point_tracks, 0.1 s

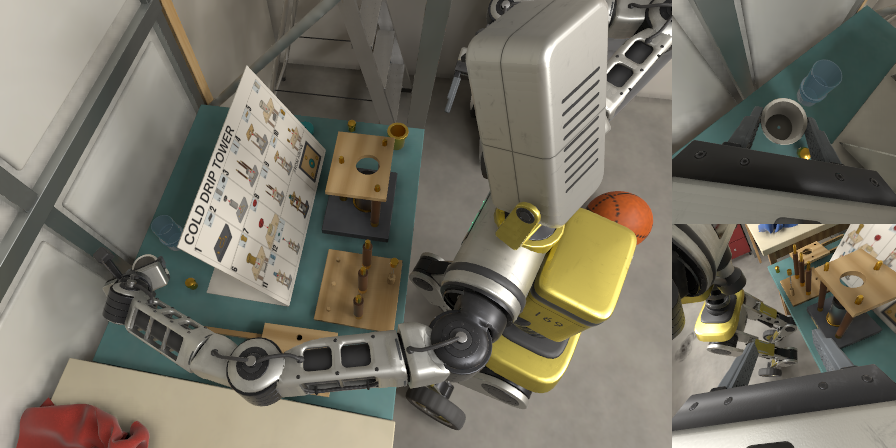R 287 -242 908, -27 94 22, -92 -32 22, 76. L -426 99 938, -25 -20 95, 91 -39 16, 59. Base. Camera 971, -5 -45 -89
0: (486.9, 54.5, 0.882)
1: (489.7, 117.2, 0.898)
2: (445.6, 105.6, 0.919)
10: (134.2, 285.4, 0.825)
11: (162.0, 260.0, 0.945)
12: (127.7, 274.4, 0.932)
base: (0.000, 0.000, 0.000)

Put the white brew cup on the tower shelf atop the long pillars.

0: (487.0, 54.5, 0.882)
1: (489.7, 117.2, 0.898)
2: (445.7, 105.6, 0.919)
10: (121.9, 276.2, 0.779)
11: (152.2, 251.6, 0.898)
12: (120.3, 263.5, 0.888)
